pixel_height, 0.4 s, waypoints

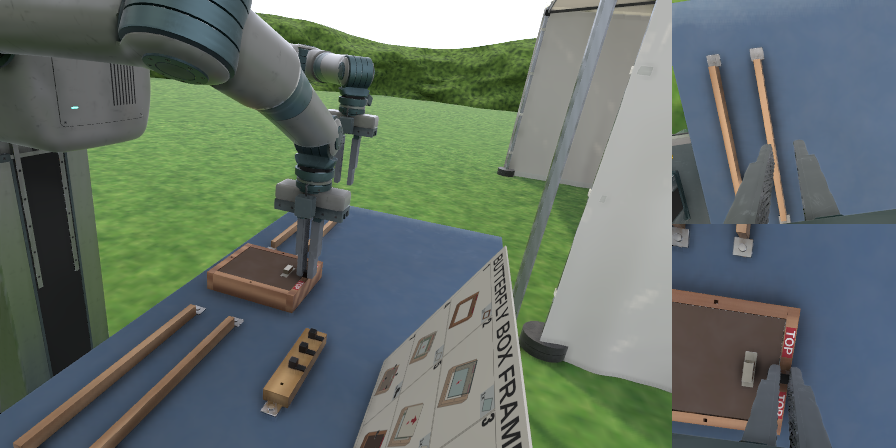R -17 381 708, 0 100 0, 95 0 -32, 10. L 50 284 1033, 0 100 0, 95 0 -32, 23. Base. Camera 434, 4 37 93, 99 -10 0

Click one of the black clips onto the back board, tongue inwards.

R305275039500500500490 L343178149500500500500 B500500500
